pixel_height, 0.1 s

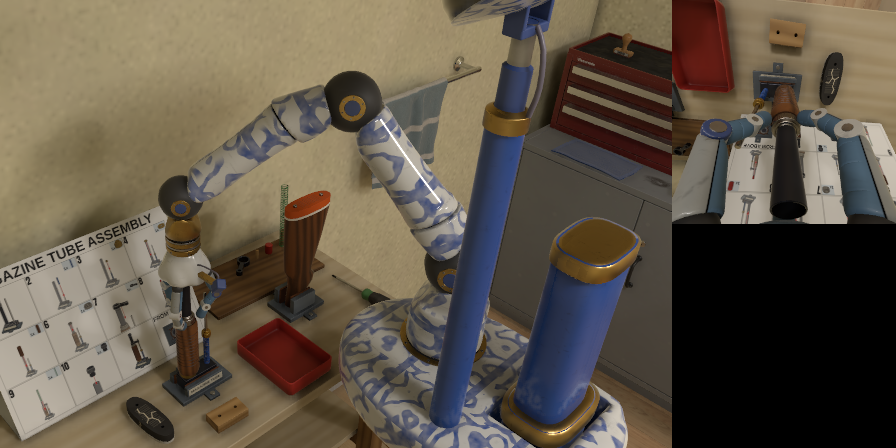R -216 908 1065, 0 100 0, -94 0 -34, 34, tips 0 -25 146, 23 13 147, -22 12 147. Base. Camera 1095, 4 54 84, 100 -7 0

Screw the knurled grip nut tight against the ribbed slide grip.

R186313188500500500480t500506499i493496499m507497499 B500500500
